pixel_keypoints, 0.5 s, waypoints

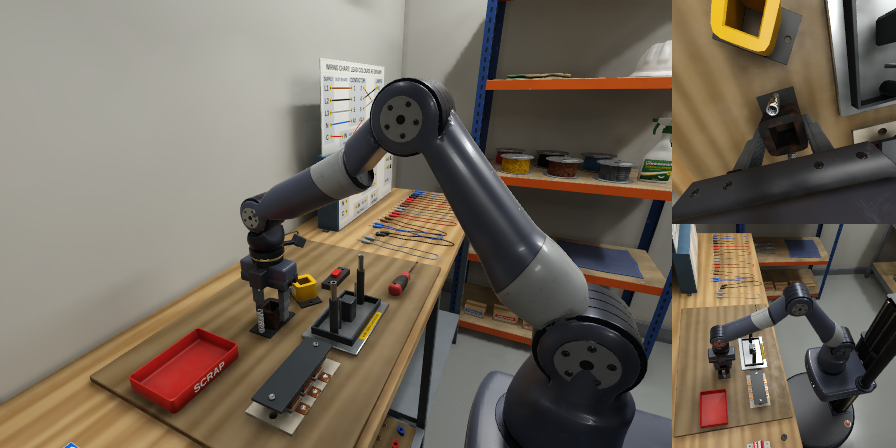R -137 186 757, 1 93 36, 89 15 -42, 52. Base. Camera 489, -1 -93 -36

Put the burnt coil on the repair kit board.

R431554502421622506453636498 B500500500
